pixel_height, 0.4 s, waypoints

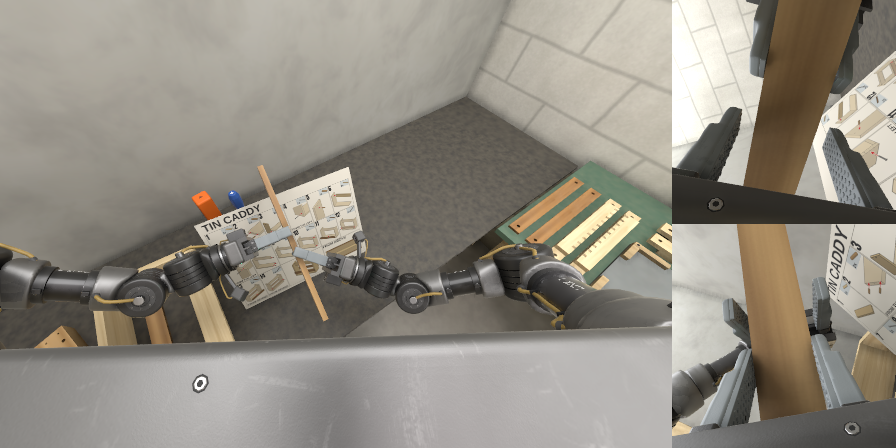R -85 509 239, -93 -33 18, -22 87 44, 44. L -116 484 274, 89 0 45, -22 87 44, 67. Base. Camera 765, 0 85 53, 100 0 0

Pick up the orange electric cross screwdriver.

R297251257500500500490 L268238286502500502500 B500500500
